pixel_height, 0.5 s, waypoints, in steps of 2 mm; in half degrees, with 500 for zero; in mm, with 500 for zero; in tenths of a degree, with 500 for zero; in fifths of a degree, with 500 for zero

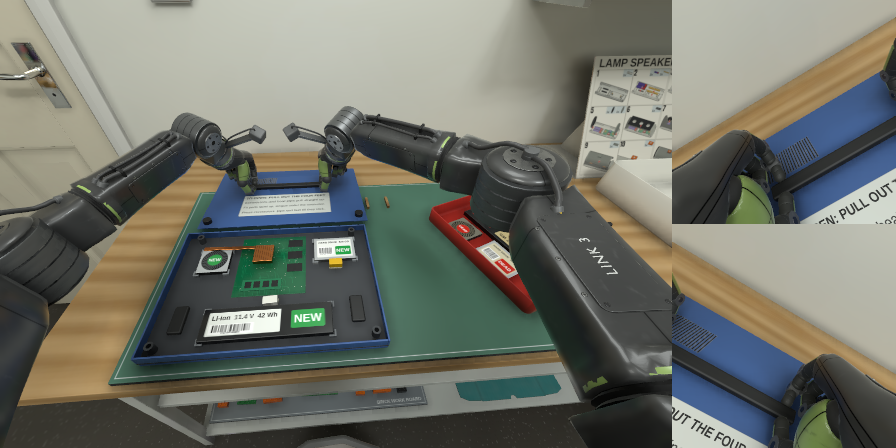R -35 412 582, -17 98 -5, -7 4 100, 4, tips 17 32 107, 18 59 108, 6 43 65, -9 41 58, -21 39 53. L -208 412 568, 17 98 -2, 7 -3 -100, 4, tips 18 -33 106, 18 -59 108, 6 -44 64, -9 -41 57, -21 -40 52. Base. Head -7 43. Camera 1205, 0 68 73, 100 0 0

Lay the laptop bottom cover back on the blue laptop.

R321179407499499501496t501511494i503487492m500502497r499503498l500502498 L252181408499499500496t501489495i502512493m500499498r499499498l500500500 B500500500
